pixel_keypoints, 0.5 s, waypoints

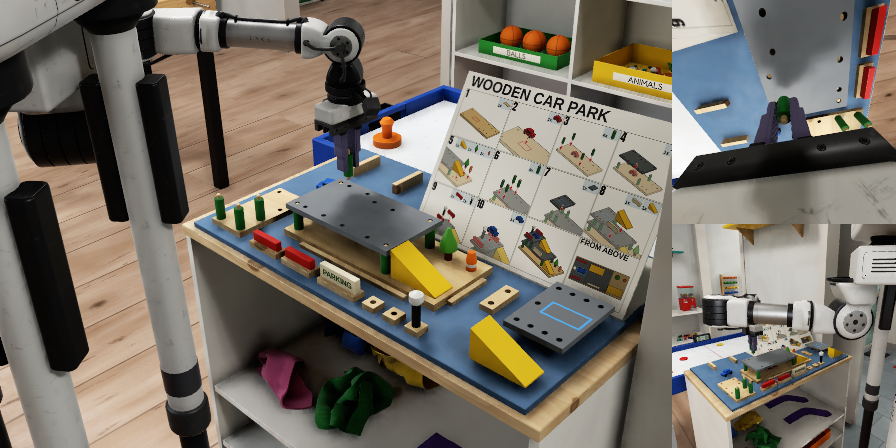R 22 -112 1465, 4 87 49, -72 36 -59, 17. Base. Camera 757, -4 -87 -49

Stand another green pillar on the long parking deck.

R528330499533419496526425502 B500500500
